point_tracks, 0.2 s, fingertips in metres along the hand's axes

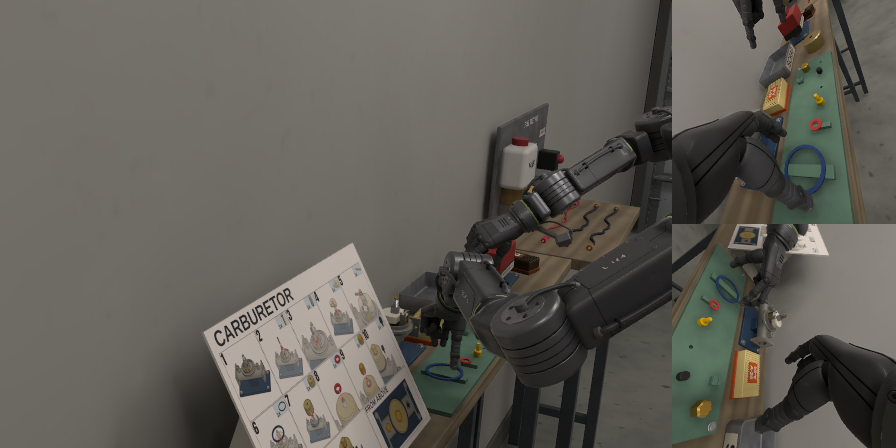R 265 82 1712, -39 75 53, -82 -3 -57, 51, tips 13 -4 105, 12 83 105, 5 36 62, -9 34 55, -18 33 50. L 188 217 1537, -6 96 29, 17 30 -94, 76, tips 12 5 104, 20 -83 106, 5 -84 106, -8 -34 56, -17 -33 50. Base. Camera 661, 5 -96 -27
0: (506.7, 218.4, 1.648)
1: (488.9, 266.3, 1.732)
2: (461.4, 266.1, 1.691)
3 thumb: (0.013, -0.004, 0.105)
4 index: (0.012, 0.083, 0.105)
5 middle: (0.005, 0.036, 0.062)
6 ring: (-0.009, 0.034, 0.055)
7 little: (-0.018, 0.033, 0.050)
10: (452.5, 284.4, 1.503)
11: (453.8, 363.0, 1.492)
12: (437.6, 338.7, 1.583)
13 thumb: (0.012, 0.005, 0.104)
14 index: (0.020, -0.083, 0.106)
15 middle: (0.005, -0.084, 0.106)
16 ring: (-0.008, -0.034, 0.056)
17 little: (-0.017, -0.033, 0.050)
base: (0.000, 0.000, 0.000)

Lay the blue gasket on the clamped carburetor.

0: (506.7, 218.3, 1.648)
1: (488.9, 266.3, 1.732)
2: (461.3, 266.1, 1.691)
4 index: (0.012, 0.083, 0.106)
10: (451.9, 288.2, 1.504)
11: (453.1, 366.7, 1.494)
12: (437.0, 342.2, 1.584)
15 middle: (0.005, -0.083, 0.105)
